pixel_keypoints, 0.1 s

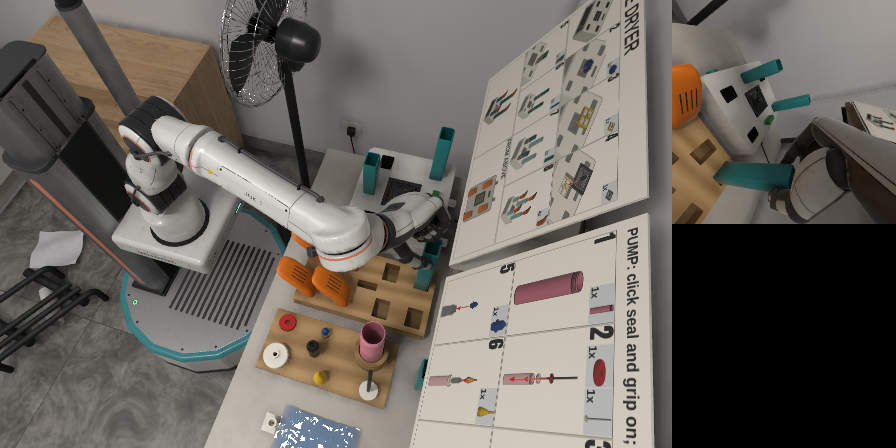R 187 51 901, 59 54 60, 31 -83 45, 19, tips 22 38 176, 21 94 178, 9 61 98, -14 57 87, -30 57 78. Base. Camera 979, -4 -50 -87

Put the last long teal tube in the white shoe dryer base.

R559473475587533481591517474t502524493i504475492m500500496r500501496l500501497 B500500500
